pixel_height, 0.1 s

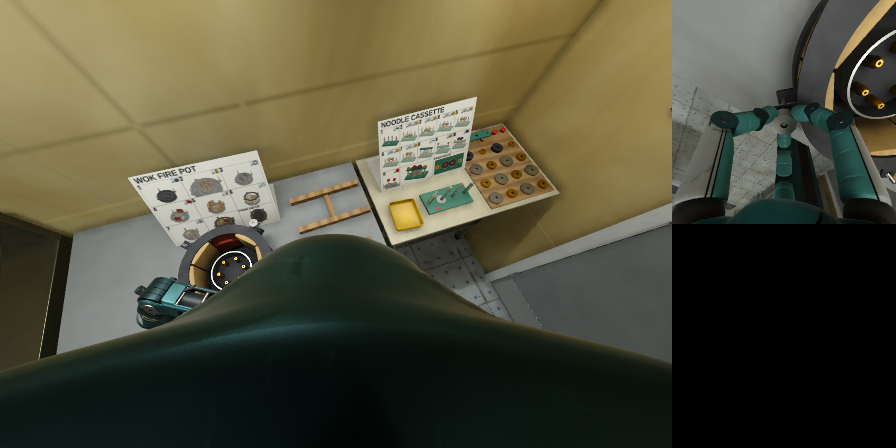R -451 779 44, 1 100 -1, 92 0 38, 21, tips 0 -18 151, 16 9 151, -18 10 152. Base. Camera 911, 0 91 41, 100 0 0

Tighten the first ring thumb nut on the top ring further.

R187315134500537500485t500526484i468481474m535480473 B500500500
